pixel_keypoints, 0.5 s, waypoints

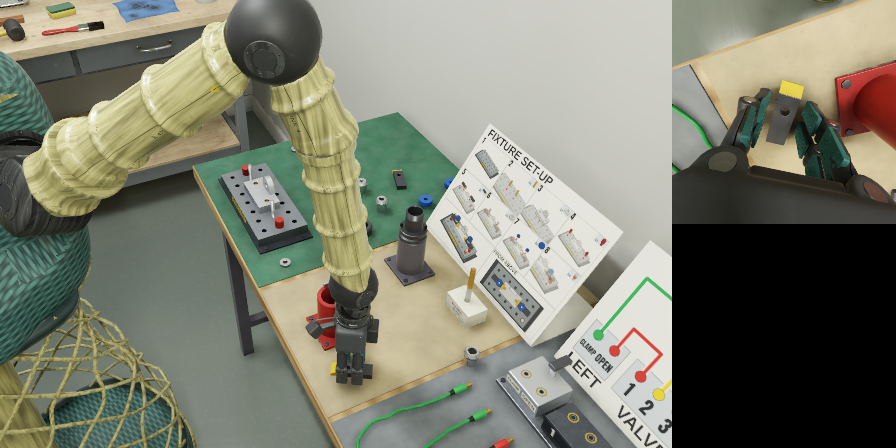R 30 280 1236, 0 76 65, 12 -65 75, 44. Camera 1894, 0 -75 -66

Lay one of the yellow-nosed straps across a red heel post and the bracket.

R515650500513716512514703487
